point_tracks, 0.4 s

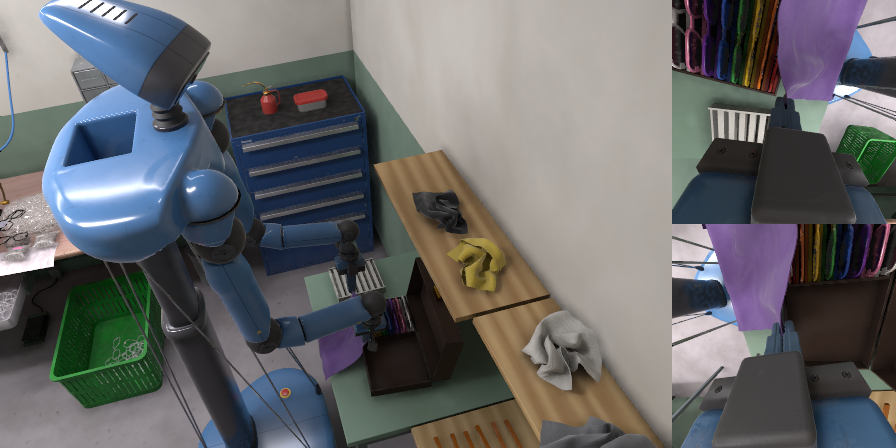R 95 359 1606, -5 59 81, 97 -16 17, 5. L 54 223 1763, 6 90 44, -97 15 -18, 2. Base. Camera 1463, -9 -75 -66
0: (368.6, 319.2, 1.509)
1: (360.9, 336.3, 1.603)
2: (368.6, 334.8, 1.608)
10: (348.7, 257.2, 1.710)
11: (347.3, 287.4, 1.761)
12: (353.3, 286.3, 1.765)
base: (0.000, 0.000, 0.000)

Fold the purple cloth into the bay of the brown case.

0: (368.8, 319.1, 1.509)
1: (361.9, 336.2, 1.604)
2: (368.1, 334.9, 1.607)
10: (348.8, 257.2, 1.710)
11: (347.7, 287.4, 1.761)
12: (353.3, 286.4, 1.765)
